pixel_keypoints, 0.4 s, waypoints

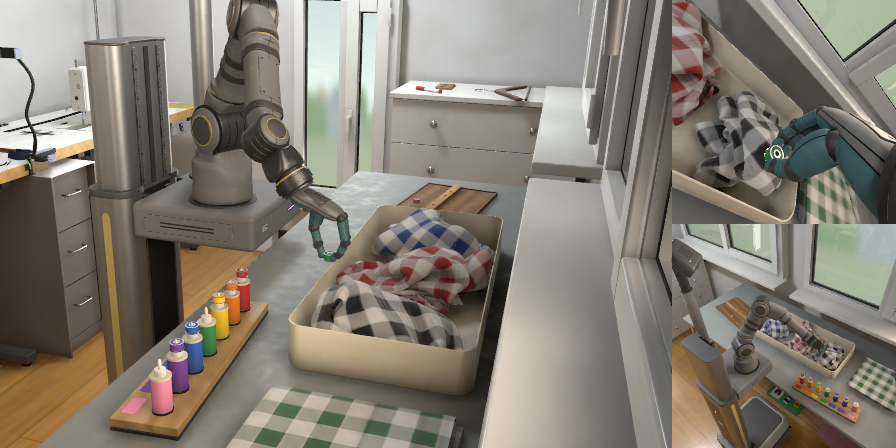R -11 48 1157, 3 95 30, 89 11 -44, 13, tips 14 26 105, 20 52 105, 5 50 105. Base. Camera 580, 2 -95 -32

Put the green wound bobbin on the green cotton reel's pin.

R386464434388572436394577434t501509498i499495499m500497499 B500500500
